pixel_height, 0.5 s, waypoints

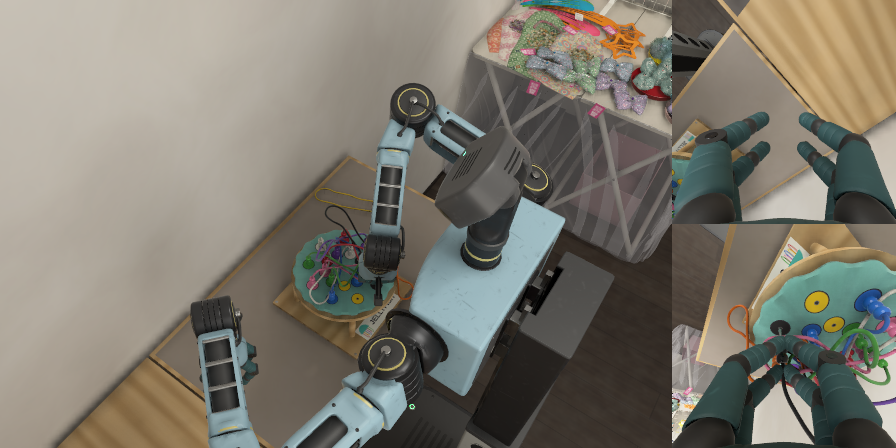R 96 1186 778, 1 92 39, -100 0 2, 0, tips 19 -3 132, 19 6 133, -19 4 133, -19 -7 132. L -201 1130 507, 0 100 0, -98 0 -19, 30, tips 18 23 131, 19 -23 131, -19 -23 131, -19 23 131. Base. Camera 1360, 0 79 61, 100 0 0

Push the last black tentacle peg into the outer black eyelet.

R375272175t500522487i500464475m500466475r500533477 L230372230i500500500m500500500r500500500 B500500500
